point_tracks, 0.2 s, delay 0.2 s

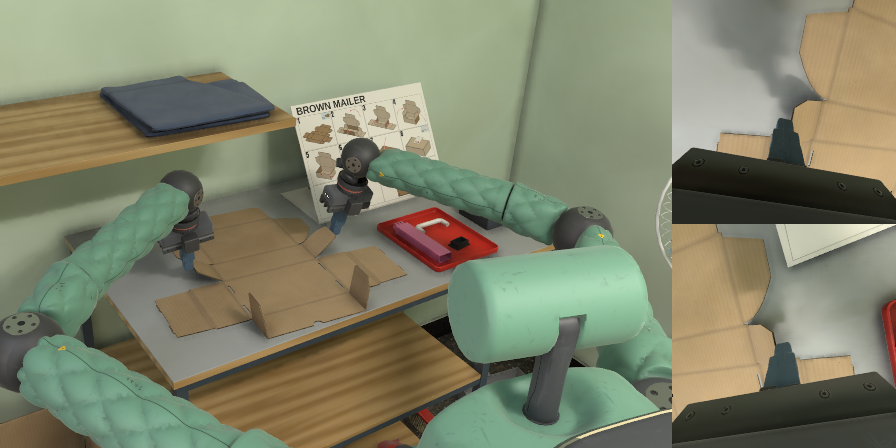R -1 11 1887, -27 76 59, 85 -10 52, 0. L -320 85 1723, -6 71 70, 89 -28 37, 0. Base. Camera 972, 5 -88 -48
0: (348.7, 187.8, 1.816)
1: (330.8, 228.1, 1.882)
2: (337.9, 227.2, 1.893)
10: (182.9, 222.7, 1.640)
11: (191.4, 261.0, 1.727)
12: (182.5, 263.8, 1.720)
base: (0.000, 0.000, 0.000)

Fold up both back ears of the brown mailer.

0: (356.1, 201.1, 1.842)
1: (336.7, 239.5, 1.909)
2: (343.6, 238.6, 1.920)
10: (174.2, 241.2, 1.646)
11: (183.8, 276.6, 1.737)
12: (175.0, 279.6, 1.730)
